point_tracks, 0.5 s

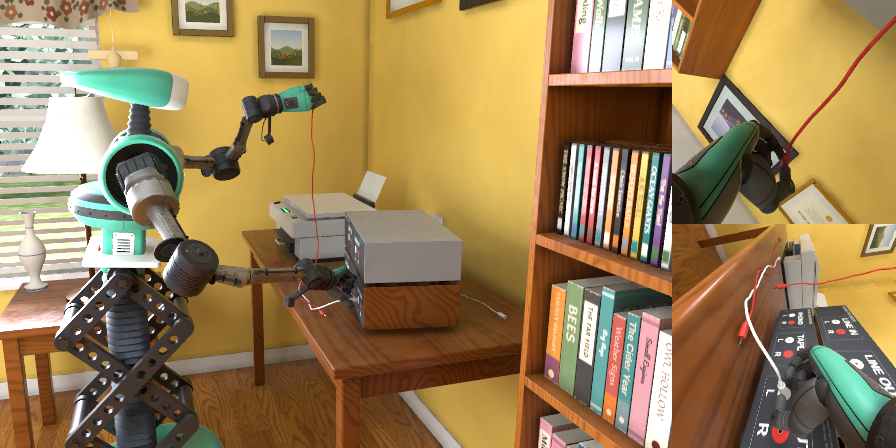R 48 214 1628, 70 62 35, -10 -40 91, 15, tips 18 26 107, 17 68 108, 6 43 74, -10 41 66, -21 39 59. L -55 -396 1810, 54 -43 73, -83 -12 54, 1, tips 17 -34 107, 18 -56 108, 6 -45 63, -10 -43 56, -22 -42 51. Base. Camera 1380, 0 -98 -22
0: (321.5, 274.2, 1.585)
1: (352.9, 302.6, 1.612)
2: (351.3, 296.1, 1.643)
3: (0.018, 0.026, 0.107)
4: (0.017, 0.068, 0.108)
5: (0.006, 0.043, 0.074)
6: (-0.010, 0.041, 0.066)
7: (-0.021, 0.039, 0.059)
10: (294.7, 106.7, 1.723)
11: (314.5, 95.7, 1.816)
12: (320.1, 95.7, 1.804)
13: (0.017, -0.034, 0.107)
14: (0.018, -0.056, 0.108)
15: (0.006, -0.045, 0.063)
16: (-0.010, -0.043, 0.056)
17: (-0.022, -0.042, 0.051)
base: (0.000, 0.000, 0.000)

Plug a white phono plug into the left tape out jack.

0: (321.5, 274.2, 1.585)
1: (352.9, 302.6, 1.612)
2: (351.3, 296.2, 1.643)
3: (0.018, 0.025, 0.107)
4: (0.017, 0.067, 0.108)
10: (294.7, 106.6, 1.723)
11: (314.7, 95.7, 1.815)
12: (319.9, 95.7, 1.804)
13: (0.017, -0.040, 0.104)
14: (0.019, -0.051, 0.105)
15: (0.006, -0.044, 0.063)
17: (-0.021, -0.041, 0.051)
